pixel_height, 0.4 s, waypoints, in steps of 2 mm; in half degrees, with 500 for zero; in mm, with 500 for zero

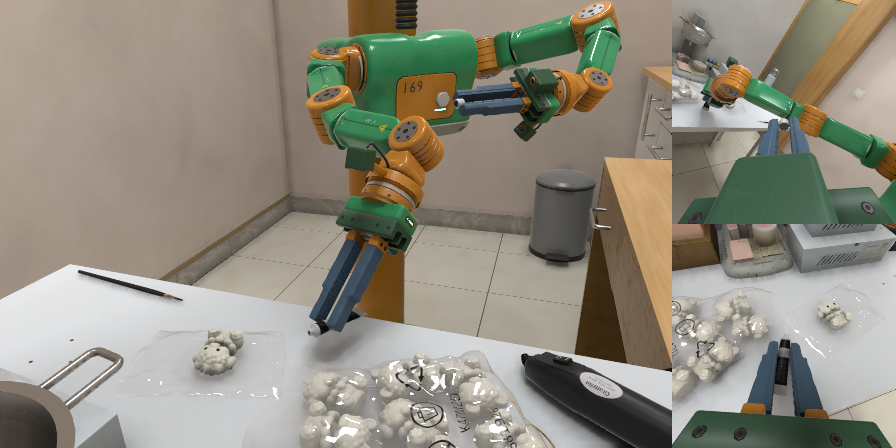R -21 288 461, -49 67 -56, -72 5 69, 15. L 183 110 735, -94 -1 -34, -26 -65 72, 13. Camera 1039, -2 37 93, 100 5 0

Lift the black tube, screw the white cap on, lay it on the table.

R328309378499500499497 L465102464500499499497
